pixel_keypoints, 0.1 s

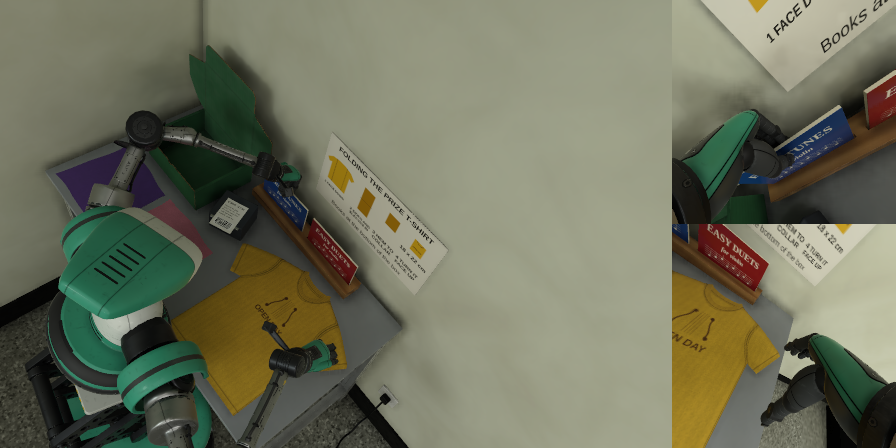R -73 362 1413, -19 53 82, 79 -41 45, 96, tips 15 -12 123, 21 106 124, 4 106 125, -13 107 122, -28 104 102. L -158 -101 1735, -20 53 82, -74 47 -48, 1, tips 15 -36 125, 21 -52 125, 4 -53 124, -13 -52 122, -28 -51 110. Base. Camera 1534, 19 -53 -82

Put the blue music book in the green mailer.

R479679500t500500500 L456414493450449495452447492t502478491i499511495m500504498r501503499l501502499
